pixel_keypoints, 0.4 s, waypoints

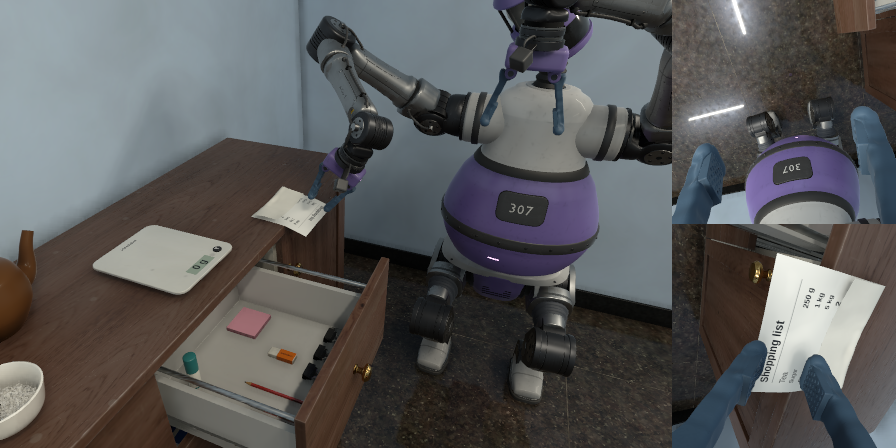R -32 -58 1025, -49 61 62, -78 -62 0, 29. L 312 -171 750, 0 85 52, -93 -20 32, 100. Camera 753, 0 -85 -52

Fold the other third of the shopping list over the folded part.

R534461523496498519487471507 L700235500
